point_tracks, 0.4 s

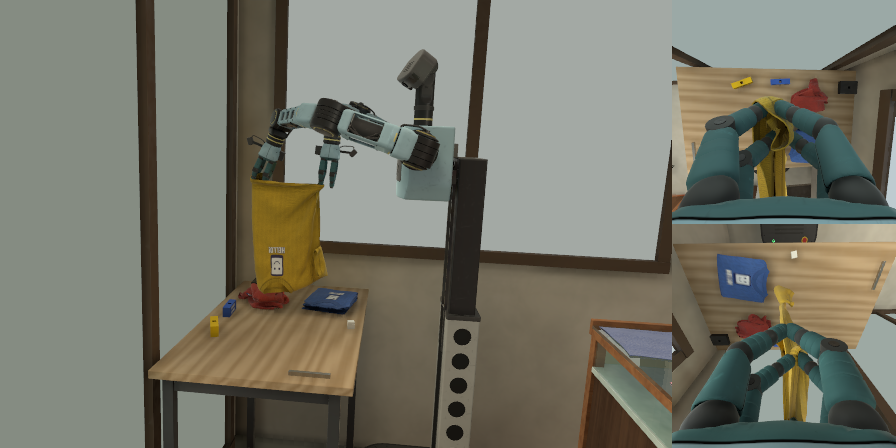R -32 -143 1797, -12 98 16, -10 15 -98, 0, tips 19 -2 131, 19 7 133, -19 20 132, -19 6 127. L -265 -155 1808, -39 88 28, 12 -25 96, 0, tips 19 -3 129, 19 -18 132, -19 -8 132, -19 7 128. Base. Camera 1450, 4 -99 -16
0: (330.1, 147.0, 1.777)
1: (326.2, 181.5, 1.807)
2: (325.5, 181.9, 1.787)
3: (0.019, -0.002, 0.131)
4: (0.019, 0.007, 0.133)
5: (-0.019, 0.020, 0.132)
6: (-0.019, 0.006, 0.127)
10: (271.2, 146.9, 1.775)
11: (259.8, 178.1, 1.818)
12: (258.3, 179.1, 1.798)
13: (0.019, -0.003, 0.129)
14: (0.019, -0.018, 0.132)
15: (-0.019, -0.008, 0.132)
16: (-0.019, 0.007, 0.128)
base: (0.000, 0.000, 0.000)

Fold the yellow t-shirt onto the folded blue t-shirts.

0: (330.5, 148.2, 1.778)
1: (326.7, 182.7, 1.807)
2: (326.0, 183.1, 1.788)
3: (0.019, 0.025, 0.113)
4: (0.019, -0.031, 0.102)
5: (-0.019, -0.021, 0.107)
6: (-0.019, 0.033, 0.104)
10: (271.1, 147.9, 1.775)
11: (259.7, 179.0, 1.818)
12: (258.2, 180.0, 1.799)
13: (0.019, -0.024, 0.114)
14: (0.019, 0.023, 0.106)
15: (-0.019, 0.029, 0.104)
16: (-0.019, -0.021, 0.108)
base: (0.000, 0.000, -0.001)
